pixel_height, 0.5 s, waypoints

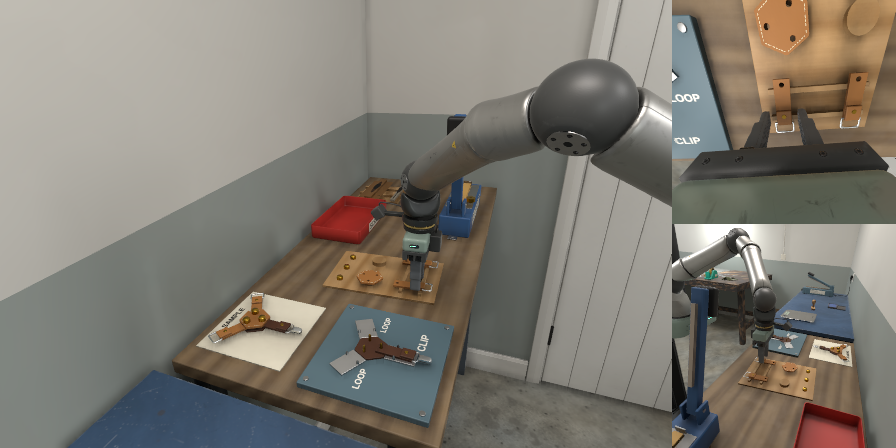R 152 479 754, 0 100 1, 33 -1 94, 38. Base. Camera 516, -2 41 91, 100 5 0

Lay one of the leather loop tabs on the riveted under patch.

R416281028 B500500500
